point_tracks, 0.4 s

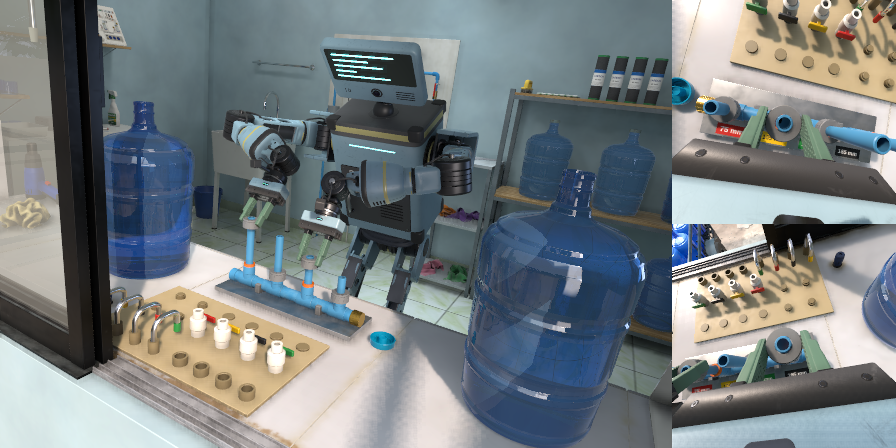R -235 -11 1316, -41 84 -35, -86 -23 46, 45. L -69 93 1241, -33 93 -16, -87 -23 45, 45. Base. Camera 608, 10 -95 -29
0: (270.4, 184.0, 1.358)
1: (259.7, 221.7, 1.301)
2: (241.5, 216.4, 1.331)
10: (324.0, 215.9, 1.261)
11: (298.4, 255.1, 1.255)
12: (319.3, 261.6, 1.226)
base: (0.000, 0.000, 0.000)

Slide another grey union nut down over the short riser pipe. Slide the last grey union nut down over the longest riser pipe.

0: (270.3, 185.1, 1.359)
1: (258.2, 222.4, 1.304)
2: (242.8, 217.9, 1.329)
10: (324.0, 217.2, 1.262)
11: (300.0, 257.0, 1.254)
12: (317.6, 262.5, 1.230)
